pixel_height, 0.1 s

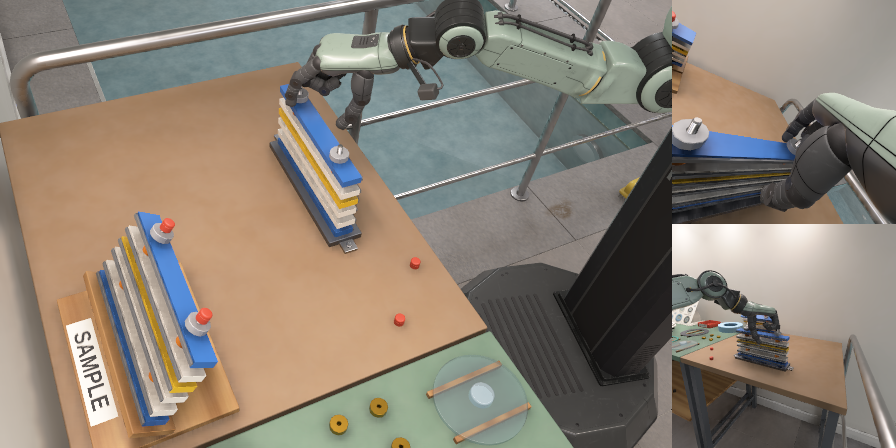R 30 667 833, -34 94 5, -93 -34 14, 48, tips 19 9 149, 22 100 150, 8 52 89, -14 48 80. Base. Camera 812, 7 75 66, 100 -9 0

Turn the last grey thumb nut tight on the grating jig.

R318098145500500500503t500500500i497506499m500500500r500501499 B500500500
